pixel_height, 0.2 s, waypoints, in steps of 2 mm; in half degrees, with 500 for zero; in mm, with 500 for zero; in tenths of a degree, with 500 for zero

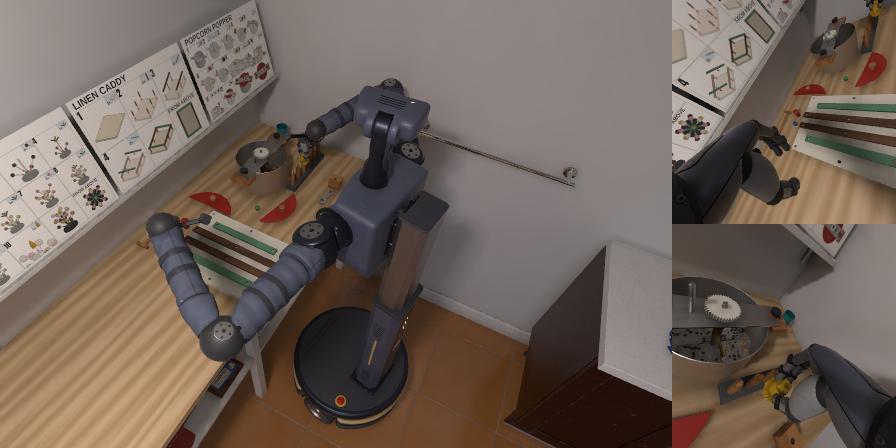R -56 1075 1309, 0 100 0, -29 0 96, 14, tips 15 31 124, 24 61 125, 6 60 125, -10 42 56, -22 41 51. L -390 967 749, 0 100 0, 39 0 -92, 41, tips 16 -19 124, 24 -75 125, 6 -75 125, -10 -41 66, -21 -39 60. Base. Camera 2090, 5 75 66, 100 -7 0

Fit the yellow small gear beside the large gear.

R293147527500465500486t502518494i498491497m500491496r500500500l501499501 L178243562500500500501t500500500i499499499m500500500r500500499l501500499 B500500500
